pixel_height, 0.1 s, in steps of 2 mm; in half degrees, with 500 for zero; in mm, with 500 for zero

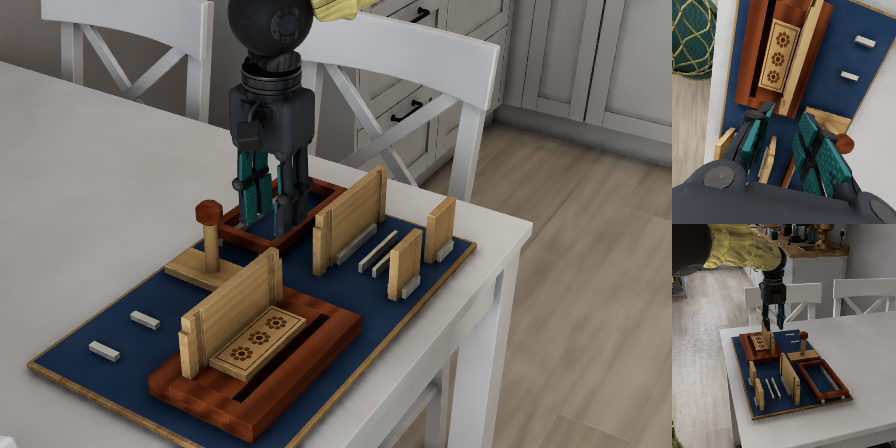R -63 536 906, -1 100 0, -85 -1 53, 36. Camera 1448, 1 52 85, 100 -2 0

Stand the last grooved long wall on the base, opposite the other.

R301185456500500499500
